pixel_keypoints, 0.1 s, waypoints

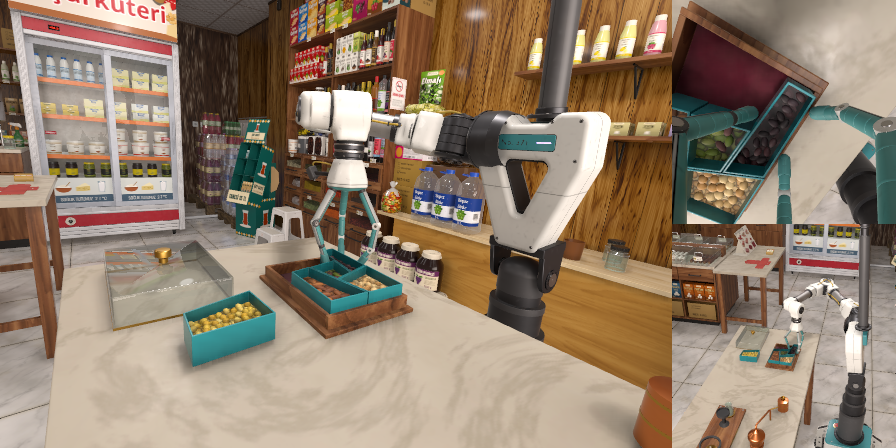R 14 70 715, -5 98 21, 83 -7 55, 65, tips 0 -40 200, 34 19 199, -33 20 199. Base. Camera 277, 6 -97 -23

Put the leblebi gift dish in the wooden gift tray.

R510444491491532494522526490t500500500i500500500m500500500 B500499500
